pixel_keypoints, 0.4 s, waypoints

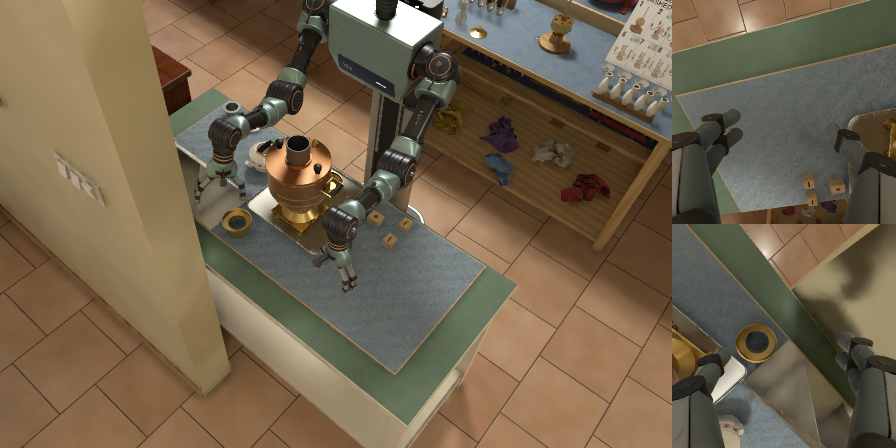R -353 -82 1858, -18 72 67, -96 3 -29, 117, tips 0 -68 146, 12 66 147, -12 66 147. L 2 142 1742, -4 61 79, -57 -66 49, 92, tips 0 55 145, 12 -55 146, -12 -54 147. Base. Camera 1664, 4 -61 -80

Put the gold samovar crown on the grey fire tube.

R395449564421476567377493572t500500500i500500500m500500500 L501536500490553499510591501t500500500i500500500m500499500 B500500500
